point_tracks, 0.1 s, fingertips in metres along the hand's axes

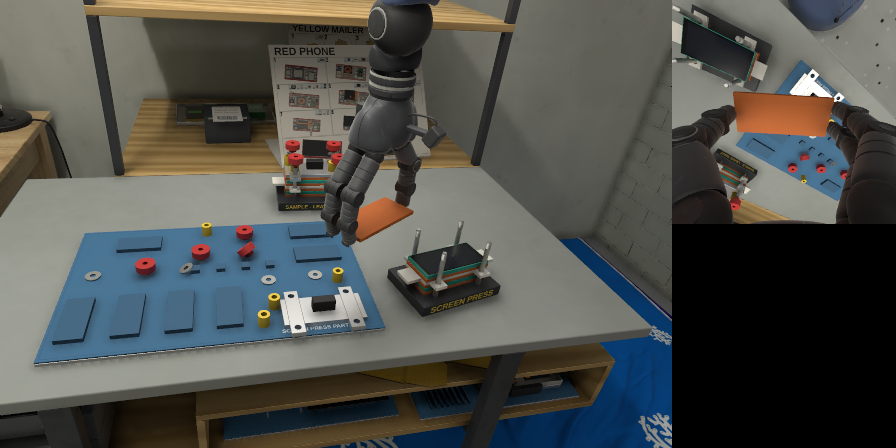R 56 -19 722, -8 85 52, -68 34 -65, 123, tips 0 -75 177, 15 71 178, -15 71 178. Base. Camera 522, 7 -85 -52
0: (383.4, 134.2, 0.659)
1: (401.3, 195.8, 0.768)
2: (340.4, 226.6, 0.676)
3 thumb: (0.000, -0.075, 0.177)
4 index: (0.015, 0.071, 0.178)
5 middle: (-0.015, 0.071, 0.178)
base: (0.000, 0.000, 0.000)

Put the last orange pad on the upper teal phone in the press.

0: (420.5, 135.4, 0.676)
1: (435.4, 199.3, 0.774)
2: (376.0, 220.8, 0.704)
3 thumb: (0.000, -0.061, 0.178)
4 index: (0.015, 0.061, 0.179)
5 middle: (-0.015, 0.060, 0.179)
